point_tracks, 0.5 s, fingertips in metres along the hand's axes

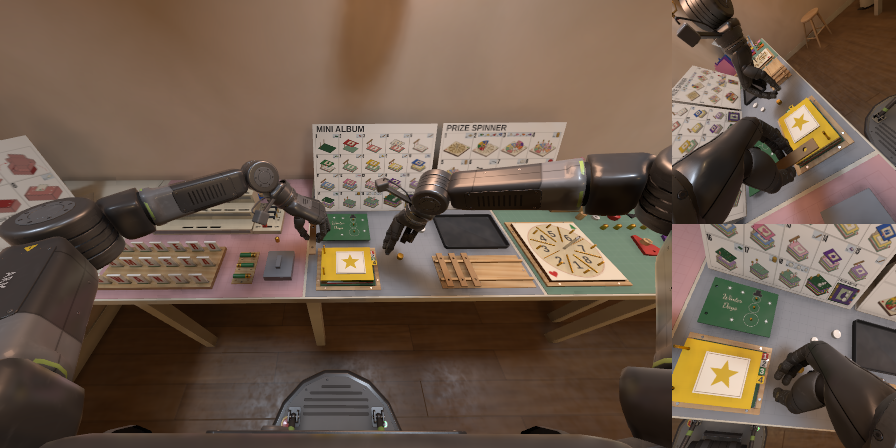R 146 67 622, -32 87 38, 26 -31 91, 9, tips 15 35 125, 24 59 125, 7 59 125, -10 39 62, -21 38 56. L -64 35 628, 0 66 75, -100 0 0, 15, tips 15 -31 125, 23 -61 126, 6 -60 125, -10 -41 61, -22 -40 55. Base. Head 0 47. Camera 605, 0 -66 -75
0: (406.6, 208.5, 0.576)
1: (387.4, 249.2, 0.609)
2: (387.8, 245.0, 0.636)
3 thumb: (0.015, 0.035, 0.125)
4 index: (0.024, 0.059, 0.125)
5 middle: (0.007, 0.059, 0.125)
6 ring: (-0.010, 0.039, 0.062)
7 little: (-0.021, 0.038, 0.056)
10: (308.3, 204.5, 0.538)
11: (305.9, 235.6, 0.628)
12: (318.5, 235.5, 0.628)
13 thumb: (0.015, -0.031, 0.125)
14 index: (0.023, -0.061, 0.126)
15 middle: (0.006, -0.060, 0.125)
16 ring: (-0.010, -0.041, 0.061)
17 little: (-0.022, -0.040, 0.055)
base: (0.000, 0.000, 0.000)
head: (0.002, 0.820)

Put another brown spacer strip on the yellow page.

0: (401.8, 216.2, 0.525)
1: (393.7, 251.9, 0.602)
2: (389.7, 243.6, 0.621)
6 ring: (-0.010, 0.040, 0.065)
7 little: (-0.021, 0.039, 0.059)
10: (319.3, 221.2, 0.526)
11: (318.0, 250.4, 0.616)
12: (325.4, 250.4, 0.616)
13 thumb: (0.016, -0.039, 0.122)
14 index: (0.023, -0.057, 0.125)
15 middle: (0.006, -0.056, 0.124)
16 ring: (-0.011, -0.042, 0.060)
17 little: (-0.021, -0.040, 0.054)
